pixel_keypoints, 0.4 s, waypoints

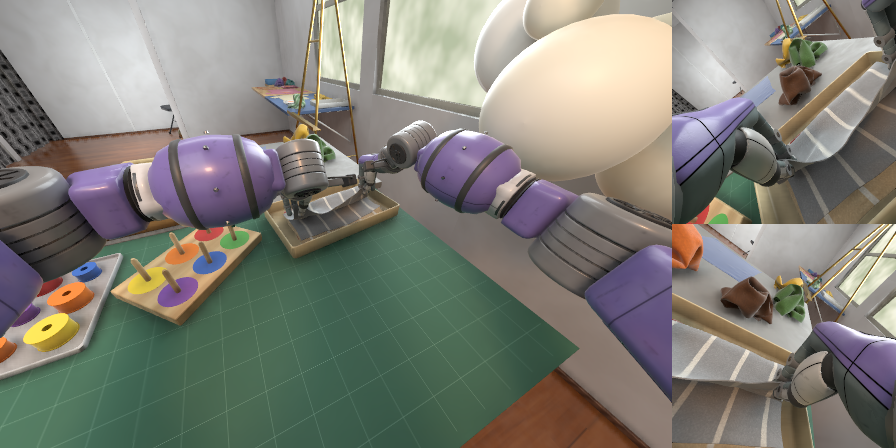R 80 -97 628, -7 65 76, -32 -74 59, 0, tips 15 43 124, 22 51 126, 4 47 125, -12 47 122. L -85 -33 543, -8 65 76, 33 74 -59, 0, tips 14 -41 124, 22 -48 125, 4 -48 126, -12 -47 122. Base. Head 0 37. Camera 362, 0 -80 -60

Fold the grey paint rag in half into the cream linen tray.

R539395497531457494528450494t505534481i496477489m501489494r500501500 L465424497468492490465480499t506465480i496522488m501513492r500499500 B500500500 E500500
